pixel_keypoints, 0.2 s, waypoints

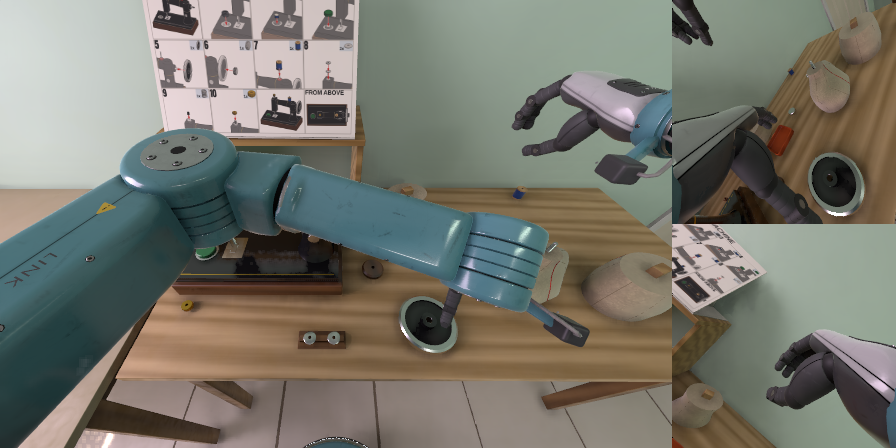R 295 -136 369, -6 14 99, -9 -99 14, 26, tips 15 26 125, 24 67 125, 6 68 126. L 200 97 406, 2 67 74, -49 66 -58, 96, tips 15 30 112, 21 -124 113, 4 -124 114. Base. Head 0 46. Camera 538, 0 -70 -72

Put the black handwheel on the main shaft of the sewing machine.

R787280501693390500687344501t500500500i500500500m500500500 L631555614597649601613571583t500501500i500501501m500500501 B500500500
